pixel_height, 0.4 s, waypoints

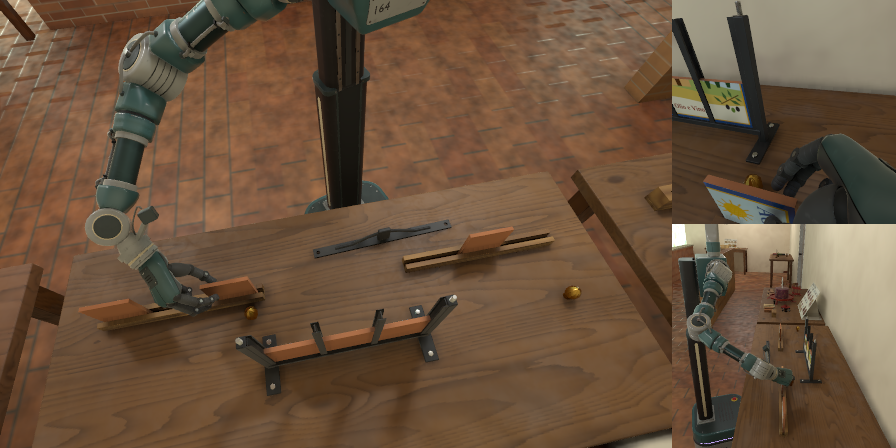R -290 684 236, 63 77 13, 19 1 -98, 23, tips 15 28 124, 24 66 125, 6 67 125, -10 40 66, -21 40 59. Base. Camera 775, -3 87 50, 100 3 0

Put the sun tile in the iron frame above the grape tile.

R209289091500500500494t500502500i500496500m501496500r500500500l500500499
